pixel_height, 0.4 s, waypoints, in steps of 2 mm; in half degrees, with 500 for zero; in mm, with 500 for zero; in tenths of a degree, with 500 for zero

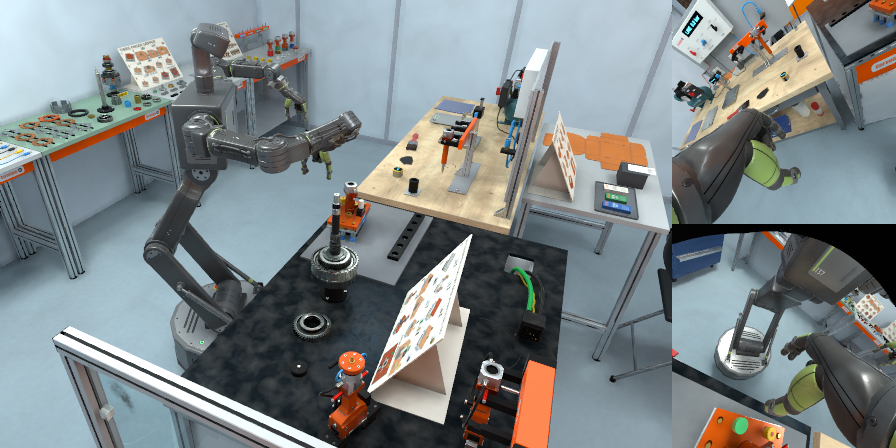R -45 749 1500, -1 100 -1, -90 0 43, 76, tips 15 2 125, 23 92 126, 6 92 125, -10 40 66, -21 39 60. L -157 768 2081, 0 100 0, -99 0 16, 34, tips 15 -13 124, 15 -80 125, 6 -43 74, -10 -40 66, -21 -39 60. Base. Camera 1834, 2 54 84, 100 -3 0

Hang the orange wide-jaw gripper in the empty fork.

R316172542500500500501t500500500i500500500m500500500r500500500l500500500 L295117533500500500501t500500500i501501499m500500500r500500500l500500500 B420402611
